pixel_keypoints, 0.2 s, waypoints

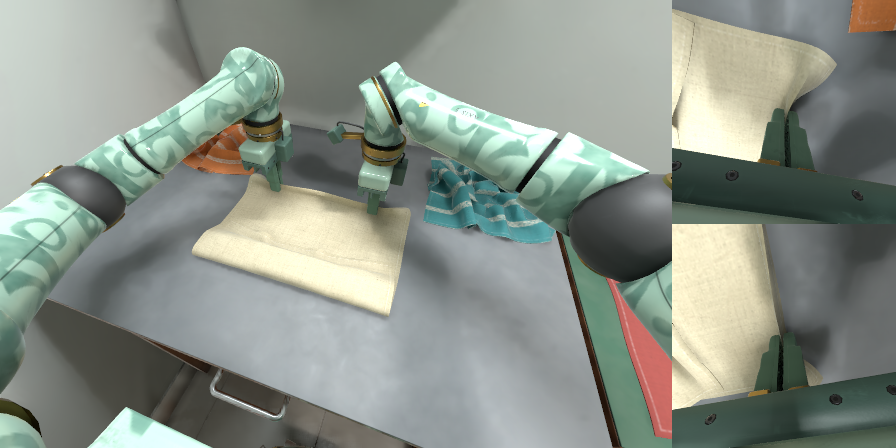R 74 -35 523, 0 64 77, 30 -73 61, 2. L -127 -85 566, 0 64 77, 32 -73 61, 2. Base. Head 18 50. Camera 1189, 0 -64 -77

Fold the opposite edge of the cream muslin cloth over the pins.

R545377424536466440537458434 L421345430436424439433431445 B500500500
